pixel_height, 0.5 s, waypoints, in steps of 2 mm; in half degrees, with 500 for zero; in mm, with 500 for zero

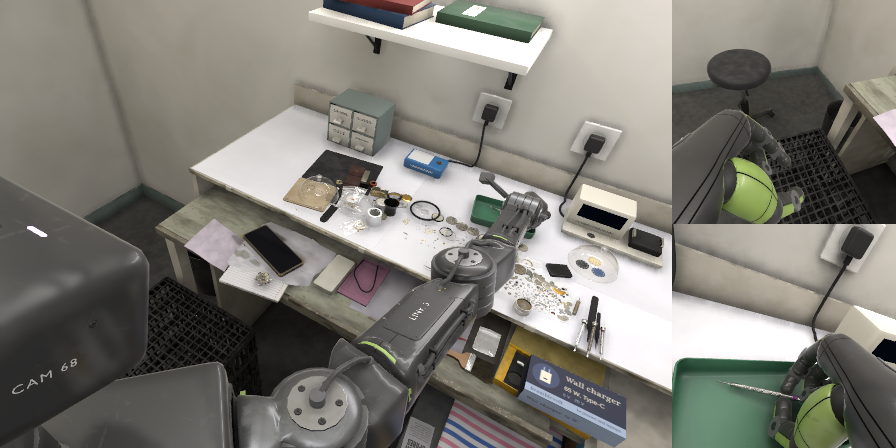R 489 639 766, 6 92 40, 78 -29 55, 0, tips 18 37 105, 19 55 108, 7 45 66, -10 42 58, -22 40 53. L -365 659 467, 39 77 50, 84 -7 -54, 13, tips 15 -27 124, 16 -67 125, 6 -43 74, -10 -40 66, -21 -39 60. Camera 1544, 5 67 74, 100 -7 0

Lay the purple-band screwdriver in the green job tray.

R515210465500500499506t500495501i500506500m500499508r500501504l501498504 L119306442500500500499t500500500i500500500m500500500l500500500
